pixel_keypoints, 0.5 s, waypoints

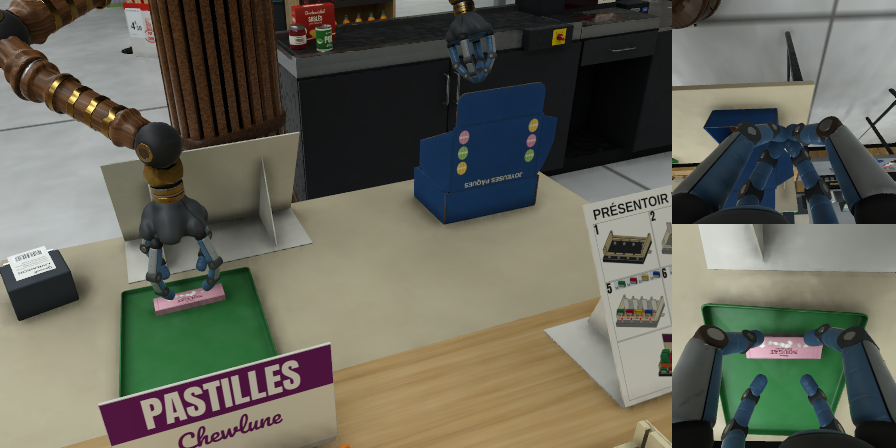R -302 106 1208, 5 87 49, 91 17 -38, 83, tips 0 -52 179, 51 0 179, 0 51 179, -51 0 179. L 403 -418 1723, 21 97 8, 50 -18 85, 5, tips 0 16 175, 7 3 175, 0 -9 175, -8 3 174. Base. Camera 735, -5 -87 -49

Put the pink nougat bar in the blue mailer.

R343529519334596517373611519t500500500i500500500m500499499r500500500 L631218500641281498639280502t500498499i496500498m498504498r503500498 B500500500
